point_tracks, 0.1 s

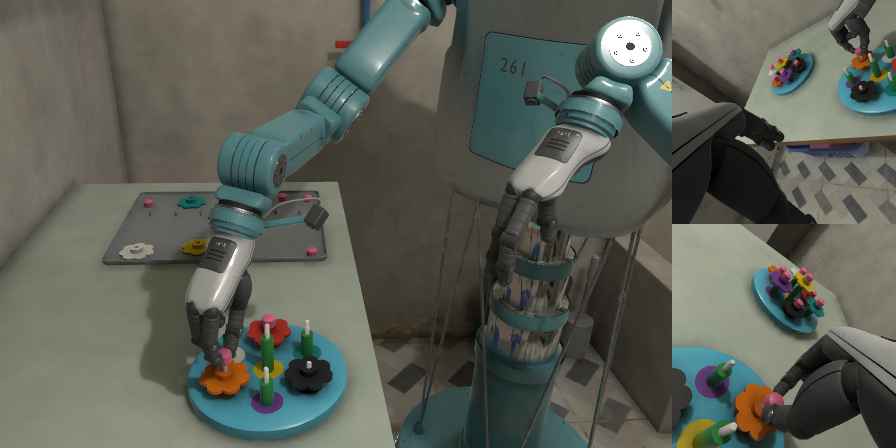R -132 149 672, -3 90 44, -41 40 -82, 4, tips 15 34 124, 16 61 125, 7 45 63. L 207 29 626, -2 89 45, 69 -31 65, 96, tips 15 12 123, 21 -106 124, 4 -106 125. Base. Camera 1290, 2 -90 -44
0: (216.1, 260.9, 0.618)
1: (228.8, 343.2, 0.682)
2: (216.9, 355.2, 0.662)
3: (0.015, 0.034, 0.124)
4: (0.016, 0.061, 0.125)
5: (0.007, 0.045, 0.063)
10: (543.4, 144.4, 0.573)
11: (546.8, 232.1, 0.664)
12: (496.3, 268.0, 0.588)
13: (0.015, 0.012, 0.123)
14: (0.021, -0.106, 0.124)
15: (0.004, -0.106, 0.125)
base: (0.000, 0.000, 0.000)

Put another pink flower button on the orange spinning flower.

0: (216.3, 263.3, 0.620)
1: (227.9, 346.3, 0.681)
2: (218.2, 356.1, 0.665)
3: (0.016, 0.047, 0.120)
4: (0.018, 0.049, 0.121)
